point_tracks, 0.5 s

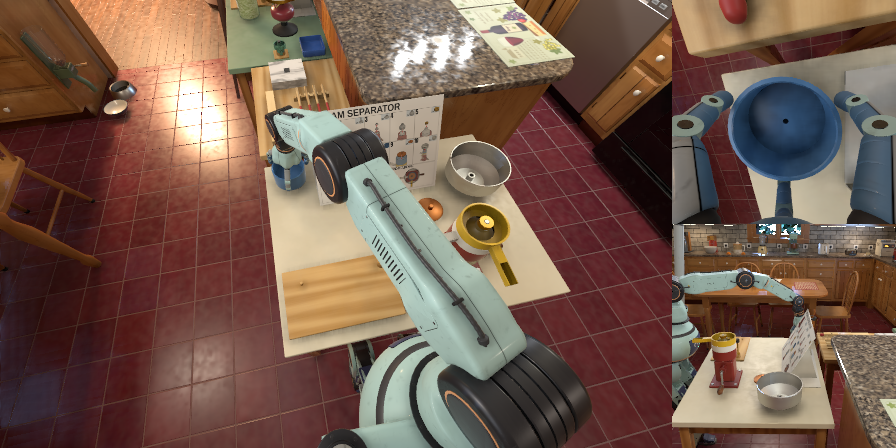R -166 -189 945, -11 30 95, 88 47 -5, 122, tips 0 -70 147, 60 35 147, -59 34 147. Base. Camera 795, 0 -47 -88
0: (285.4, 150.2, 0.831)
1: (270.1, 159.8, 0.948)
2: (305.5, 178.5, 0.942)
3: (0.000, -0.070, 0.147)
4: (0.060, 0.035, 0.147)
5: (-0.059, 0.034, 0.147)
base: (0.000, 0.000, 0.000)

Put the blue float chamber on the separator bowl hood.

0: (285.6, 150.7, 0.833)
1: (273.9, 162.1, 0.950)
2: (301.8, 176.9, 0.945)
3: (0.000, -0.057, 0.148)
4: (0.042, 0.024, 0.147)
5: (-0.040, 0.023, 0.147)
